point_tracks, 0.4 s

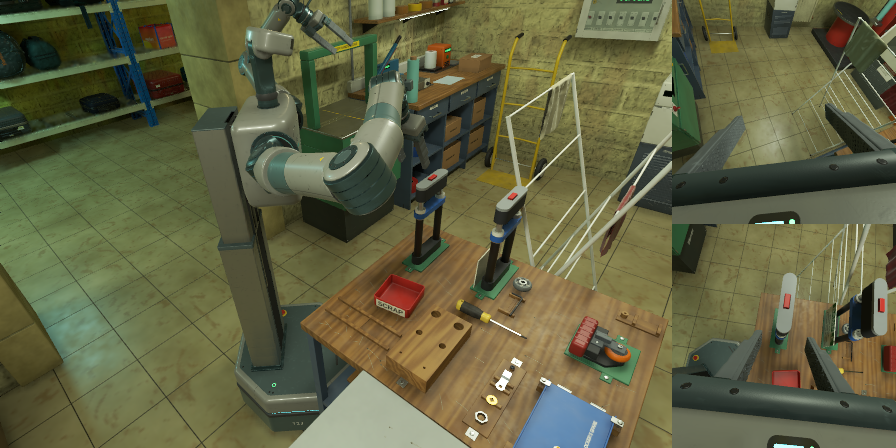R 218 -181 1094, 39 51 77, 73 33 -59, 69. L 22 -723 1578, 77 42 48, 46 14 -87, 128. Base. Camera 1709, -7 -83 -56
0: (401.3, 129.5, 1.002)
1: (399.2, 155.3, 1.121)
2: (426.0, 162.7, 1.068)
10: (316.9, 26.0, 1.520)
11: (349.4, 40.6, 1.513)
12: (332.0, 50.0, 1.643)
base: (0.000, 0.000, 0.000)

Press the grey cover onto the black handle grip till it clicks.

done
